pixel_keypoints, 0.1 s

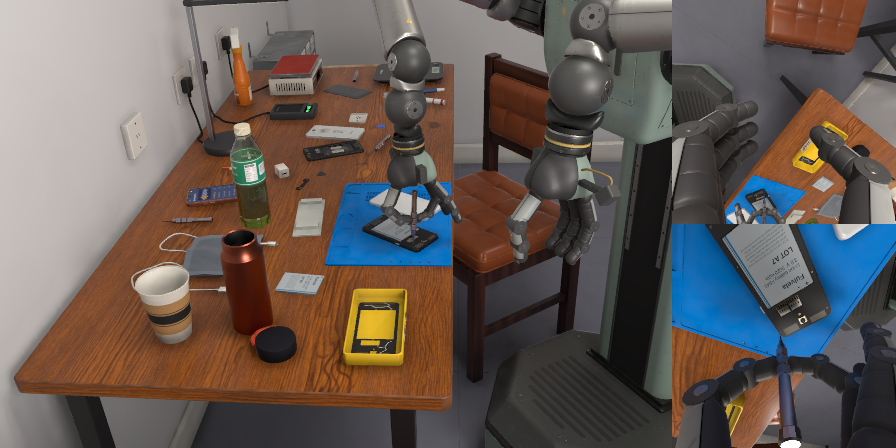R 152 -3 1401, 12 90 42, 93 -24 26, 5, tips 0 -13 129, 23 81 144, 0 10 131, -23 81 144. L 289 34 1012, -8 90 42, -91 10 -40, 52, tips 0 36 145, 23 -34 146, 0 -34 146, -23 -34 146. Base. Camera 770, -8 -87 -49

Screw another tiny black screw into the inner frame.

R569410500573499500580492503t500522483i500501500m500467469r500501500 L722416500684540501723531499t500500500i500500500m500500500r500500500 B500500500
